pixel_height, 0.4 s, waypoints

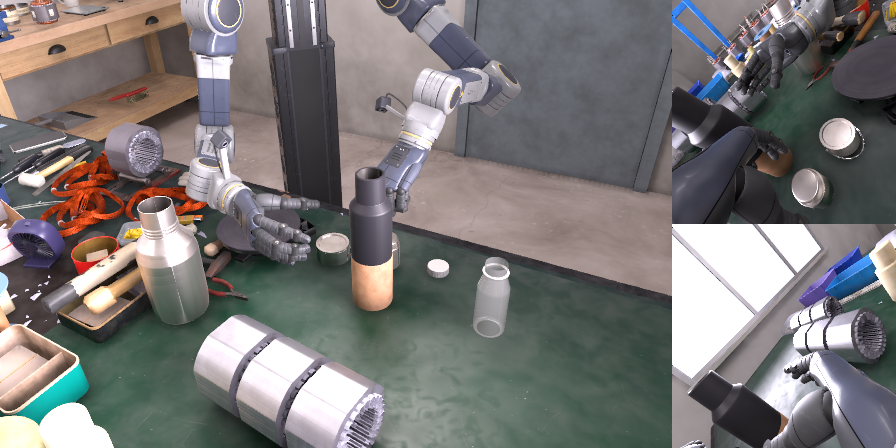R -72 485 753, 98 15 -11, -11 0 -99, 96, tips 15 -10 124, 21 104 125, 4 104 125, -13 105 122, -28 102 103. L 65 539 846, 0 100 0, 72 0 69, 78, tips 15 0 125, 24 -93 126, 6 -93 125, -10 -40 66, -21 -39 60. Camera 646, -3 55 84, 100 5 0

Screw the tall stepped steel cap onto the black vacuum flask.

R310225154501500499500t500500500i500500500m500500500 L386215107500500500501t500500500i500500500m500500500r500500500l501500499
